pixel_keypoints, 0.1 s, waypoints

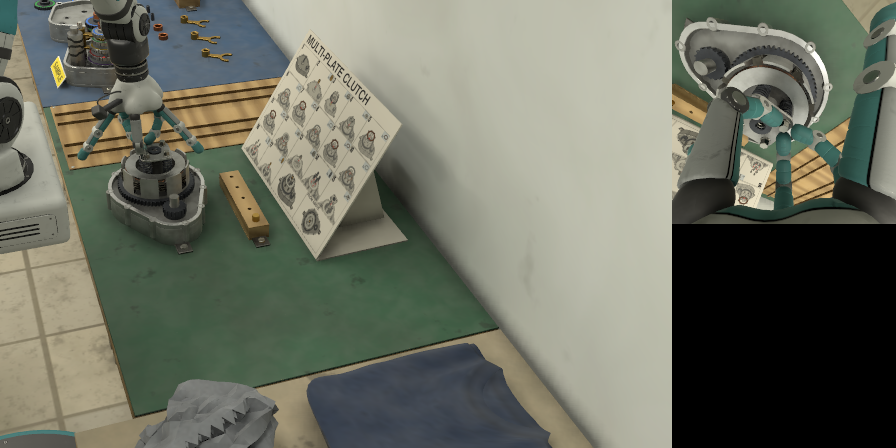R -371 -147 1783, 1 83 55, -11 -55 83, 16, tips 0 -16 132, 108 -35 133, 9 13 132, -10 13 133, -108 -35 134. Base. Camera 1859, 6 -81 -58

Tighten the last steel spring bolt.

R300301500308391502308380498t500505500i505498495m498496500r503496500l495499495 B500500500
